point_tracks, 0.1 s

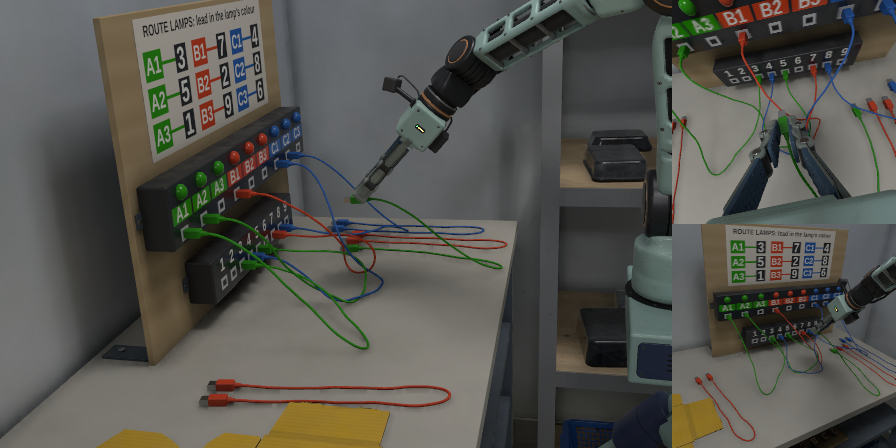R 52 -62 1372, -61 71 35, 15 -33 93, 14. Base. Camera 570, -7 -95 -32
0: (408.4, 135.9, 1.329)
1: (363.4, 190.4, 1.356)
2: (365.6, 184.7, 1.387)
base: (0.000, 0.000, 0.000)

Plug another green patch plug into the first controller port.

0: (399.5, 134.1, 1.278)
1: (353.3, 189.4, 1.312)
2: (355.0, 186.0, 1.330)
